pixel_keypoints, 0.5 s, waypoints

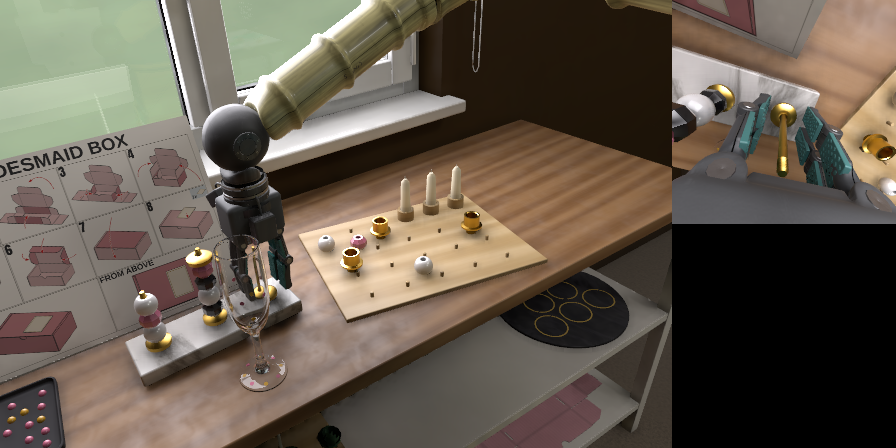R -111 85 793, 8 86 51, 83 -34 44, 45. Camera 1286, -8 -86 -51

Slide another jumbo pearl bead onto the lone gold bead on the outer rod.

R409441471403560473441537473
